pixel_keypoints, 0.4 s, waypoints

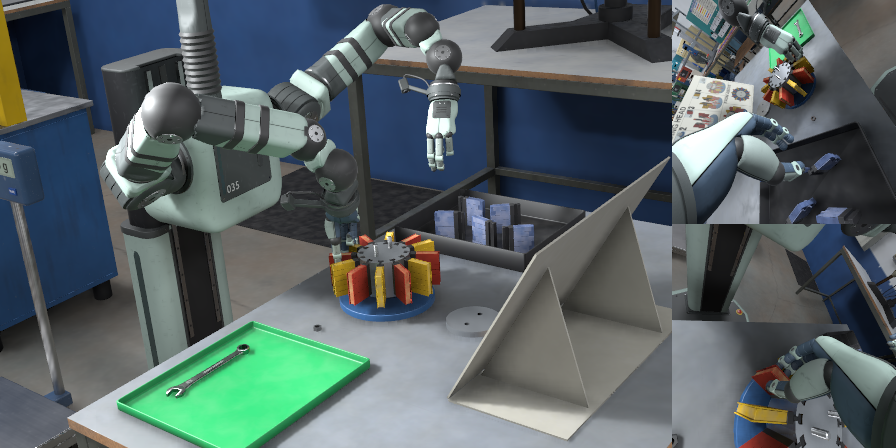R 4 61 1745, 3 97 23, 11 -23 97, 9, tips 12 27 105, 18 49 104, 4 48 103, -8 34 56. L 200 -122 1919, 12 88 47, 19 -48 86, 27, tips 12 -20 105, 20 -59 105, 5 -59 105, -8 -34 55. Base. Camera 784, -9 -92 -37

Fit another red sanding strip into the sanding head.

R499430495500534493502527496t500498499i500504500m500504500r500500500 L598319500603397500601413500t500500500i500500500m500500500r500500500 B500500500
